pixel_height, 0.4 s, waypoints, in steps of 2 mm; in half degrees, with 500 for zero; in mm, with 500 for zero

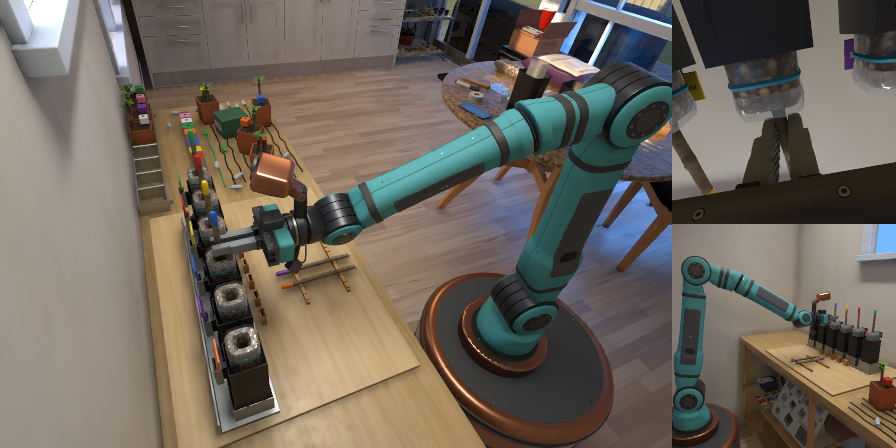R -166 489 468, -92 0 -39, 39 4 -92, 10. Camera 1490, 5 67 74, 100 -8 0

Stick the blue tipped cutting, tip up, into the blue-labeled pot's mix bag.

R218246499500500500499
